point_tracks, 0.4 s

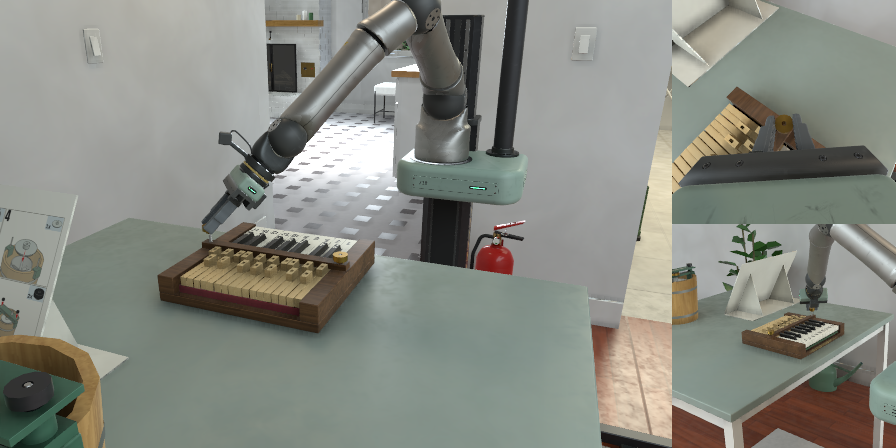R -243 -1 1055, -67 74 3, -32 -32 89, 24. Base. Camera 464, 0 -94 -34
0: (250.5, 176.3, 1.051)
1: (210.5, 226.4, 1.035)
2: (207.9, 219.1, 1.074)
base: (0.000, 0.000, 0.000)

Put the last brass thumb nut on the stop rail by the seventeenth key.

0: (251.0, 178.1, 1.050)
1: (210.8, 227.3, 1.039)
2: (208.8, 221.6, 1.069)
